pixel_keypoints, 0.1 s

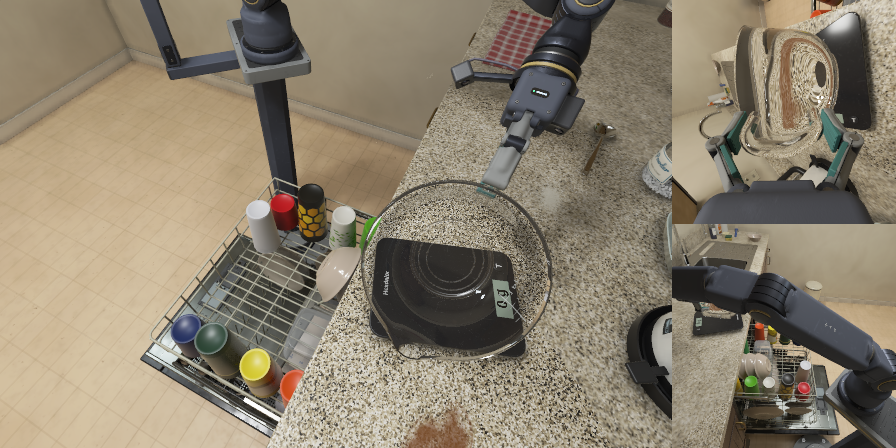R 187 -43 420, -42 90 12, 32 3 95, 88. Camera 1414, 1 -58 -82

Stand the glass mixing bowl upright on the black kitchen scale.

R687343566653453537640480512
